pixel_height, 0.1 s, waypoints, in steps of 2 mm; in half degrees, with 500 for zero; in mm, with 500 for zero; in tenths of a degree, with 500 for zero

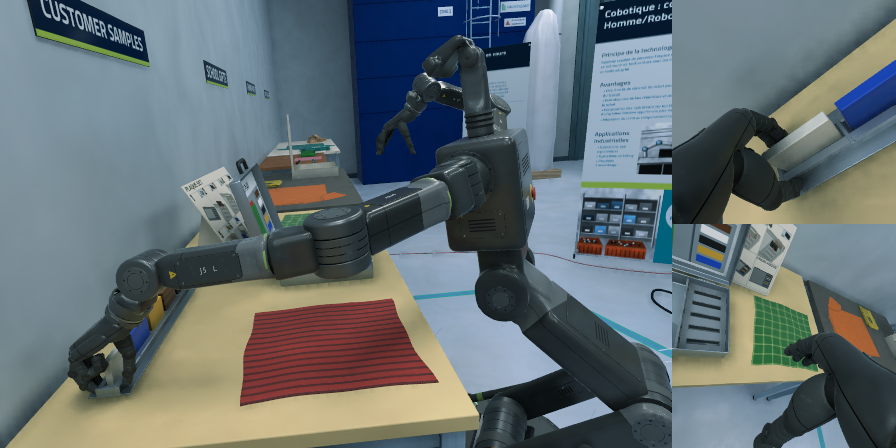R 189 151 1424, 0 100 0, -88 0 47, 96, tips 15 -12 123, 21 106 124, 4 106 125, -13 107 122, -28 104 102. L -418 423 629, 0 100 0, 100 0 5, 34, tips 16 -22 124, 24 -72 125, 6 -72 125, -10 -42 57, -22 -41 52. Base. Camera 1245, -2 26 96, 100 7 0

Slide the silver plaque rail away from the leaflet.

R395150547t500500500 L105388410500500500499t500501500i500500500m500500500r500500500l501501501 B500500500
